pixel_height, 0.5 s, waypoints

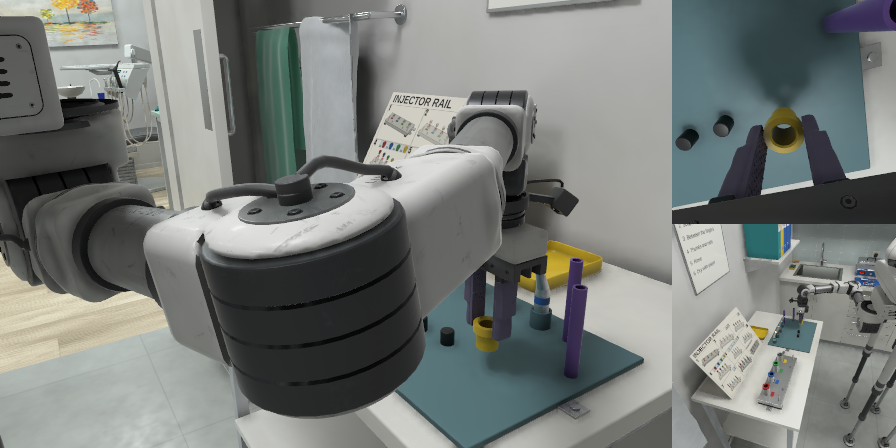R 160 307 541, 0 100 0, 47 0 -88, 31. Base. Camera 370, -1 32 95, 100 5 0

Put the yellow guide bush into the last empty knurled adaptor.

R403236106500496500494 B500500500
